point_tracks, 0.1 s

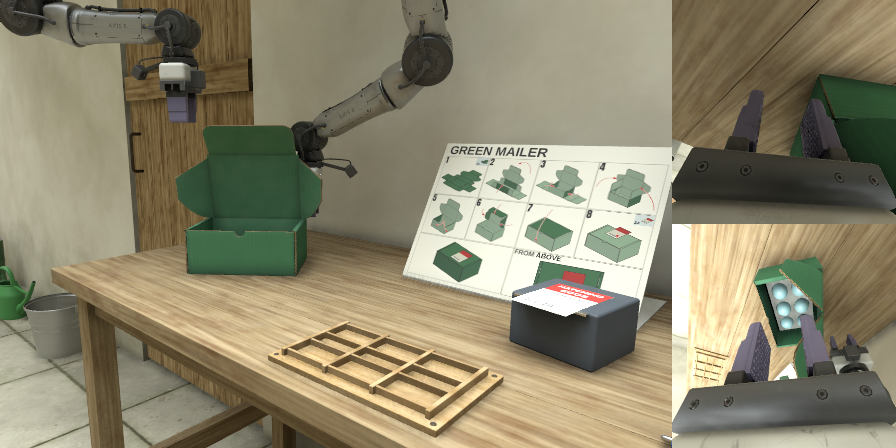R -322 -225 1060, 0 98 18, 9 -18 98, 34. L -64 -33 1209, 0 98 19, -10 19 -98, 40. Base. Camera 291, 0 -98 -18
0: (178.7, 56.4, 1.039)
1: (176.9, 115.5, 1.034)
2: (186.9, 116.2, 1.086)
10: (307.9, 158.8, 1.187)
11: (306.4, 211.2, 1.180)
12: (310.2, 207.2, 1.239)
base: (0.000, 0.000, 0.000)

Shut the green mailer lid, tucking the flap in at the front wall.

0: (154.4, 64.3, 1.044)
1: (159.9, 123.1, 1.055)
2: (164.0, 123.3, 1.075)
10: (329.9, 154.4, 1.169)
11: (329.5, 206.2, 1.181)
12: (330.5, 204.9, 1.202)
